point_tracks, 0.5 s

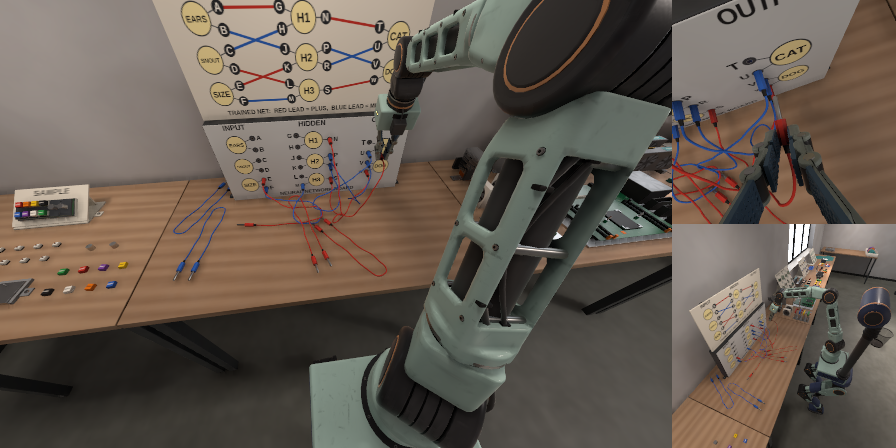R 144 -220 695, -3 37 93, 100 -4 5, 13. Base. Head -7 47. Camera 592, 0 -68 -73
0: (391.8, 121.7, 0.584)
1: (376.3, 152.3, 0.695)
2: (386.7, 152.1, 0.696)
base: (0.000, 0.000, 0.000)
head: (-0.127, 0.825)

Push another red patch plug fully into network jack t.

0: (384.5, 116.7, 0.609)
1: (371.6, 147.1, 0.719)
2: (377.6, 146.8, 0.721)
head: (-0.127, 0.824)
